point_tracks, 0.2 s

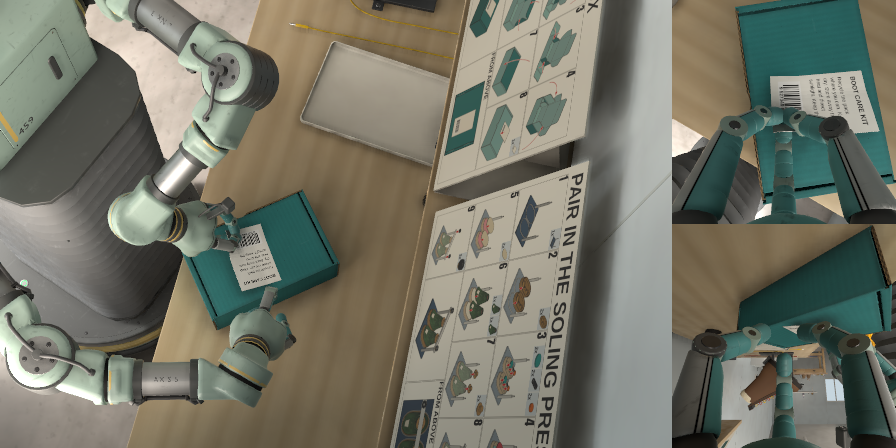R -114 148 1501, 11 -32 94, -75 -65 -14, 31, tips 0 -24 147, 20 12 147, -20 12 147. L -186 21 1568, 53 13 84, 65 58 -50, 0, tips 0 6 146, 7 -4 146, -8 -5 147. Base. Camera 1593, 4 -35 -94
0: (254.8, 340.8, 1.388)
1: (279.7, 318.9, 1.505)
2: (257.0, 299.9, 1.498)
3: (0.000, -0.024, 0.147)
4: (0.020, 0.012, 0.147)
5: (-0.020, 0.012, 0.147)
10: (186.0, 226.3, 1.467)
11: (234.6, 237.8, 1.563)
12: (228.0, 231.3, 1.573)
13: (0.000, 0.006, 0.146)
14: (0.007, -0.004, 0.146)
15: (-0.008, -0.005, 0.147)
base: (0.000, 0.000, 0.000)

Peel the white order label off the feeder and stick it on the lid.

0: (254.8, 340.7, 1.388)
1: (279.8, 319.0, 1.505)
2: (256.9, 299.9, 1.498)
4: (0.021, 0.012, 0.147)
5: (-0.021, 0.012, 0.147)
10: (185.2, 227.6, 1.471)
11: (233.6, 239.0, 1.567)
12: (227.1, 232.5, 1.577)
13: (0.000, 0.001, 0.144)
14: (0.001, -0.001, 0.143)
15: (-0.002, -0.001, 0.143)
